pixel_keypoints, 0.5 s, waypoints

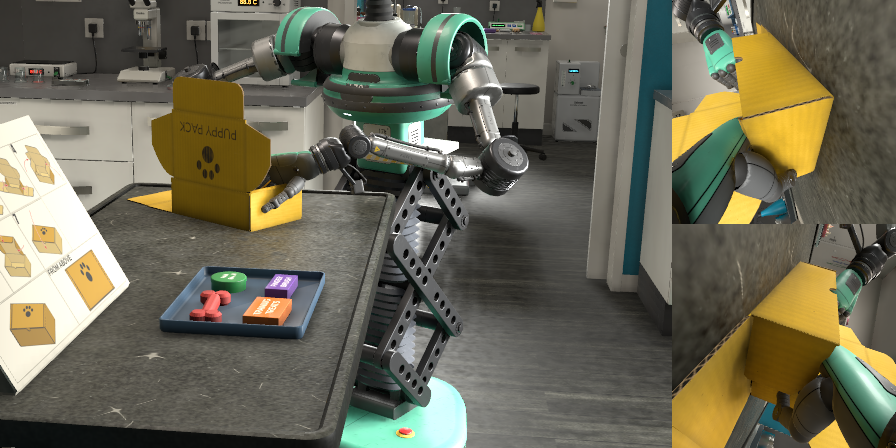R -307 -72 2044, -53 59 -60, 81 15 -57, 0, tips 17 36 107, 19 50 108, 6 45 63, -10 43 56, -22 42 51. L -143 -34 1915, -54 68 -50, 77 15 -62, 9, tips 16 -35 124, 21 -59 125, 4 -59 124, -12 -57 122, -27 -59 109. Base. Camera 484, 2 -97 -25

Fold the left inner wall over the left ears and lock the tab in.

R386402500346449501356452500t503521485i505483485m500500500r500500500l501499501 L460414501429474502421472499t500495499i500501499m500500501r500502500l500502500 B500500500
